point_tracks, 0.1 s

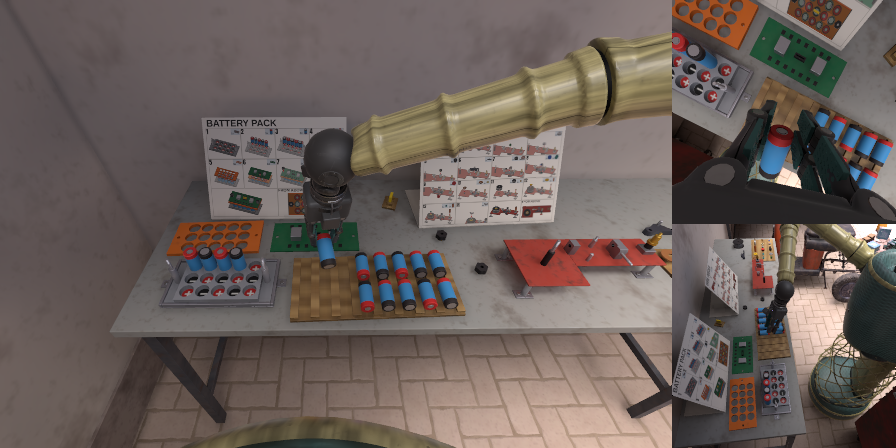R -29 14 677, -10 49 86, 97 -13 19, 31. Base. Camera 666, 0 -73 -68
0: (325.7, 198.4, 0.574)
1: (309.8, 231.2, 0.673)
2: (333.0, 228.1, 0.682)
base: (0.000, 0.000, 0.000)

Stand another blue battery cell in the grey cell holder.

0: (314.9, 208.7, 0.568)
1: (297.4, 228.4, 0.675)
2: (315.2, 224.4, 0.686)
